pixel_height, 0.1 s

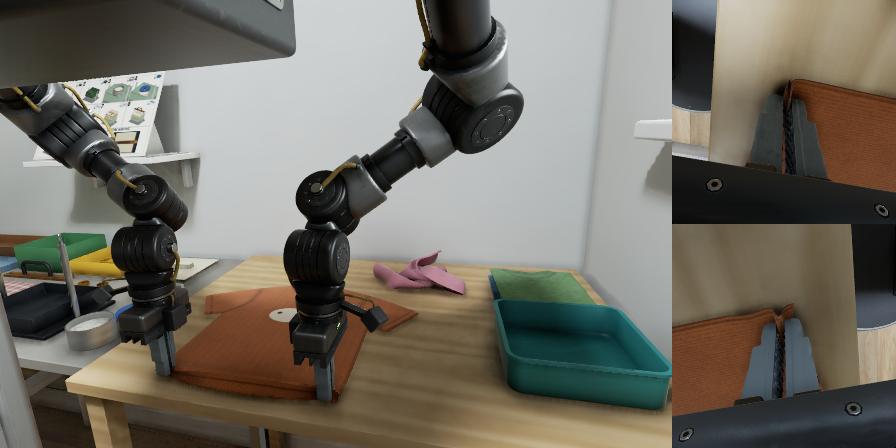R -33 373 500, 0 100 0, -27 0 -96, 5. L -307 373 578, 0 100 0, 28 0 96, 5. Base. Camera 388, -1 24 97, 100 5 0

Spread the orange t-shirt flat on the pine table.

R325389012500500500502 L165366011500500500502
